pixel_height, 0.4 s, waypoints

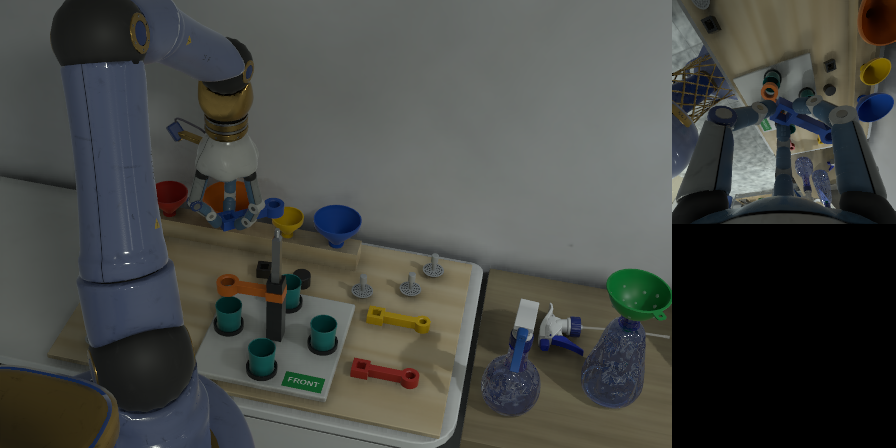R -111 927 1185, 0 100 1, 87 -1 49, 23, tips 0 -18 145, 19 9 146, -18 9 146. Base. Camera 1140, 3 62 78, 100 -5 0

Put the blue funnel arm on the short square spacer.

R260202264499572500485t500513493i480491489m520491489
